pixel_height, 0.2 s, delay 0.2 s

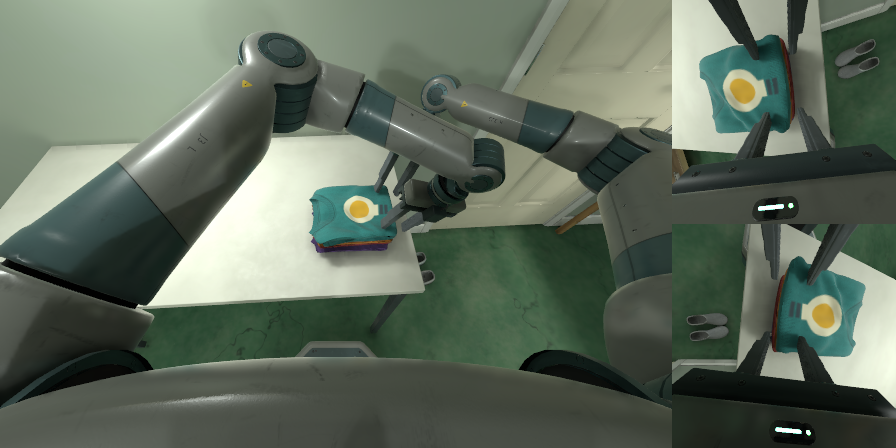R 144 537 458, -31 92 -24, -94 -33 -5, 51. L 151 538 340, -33 93 15, 94 33 5, 50. Base. Head 0 57. Camera 636, 0 84 54, 100 0 0

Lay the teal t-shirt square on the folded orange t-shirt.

R387188101500500496500 L394223100500500497500 B500500500
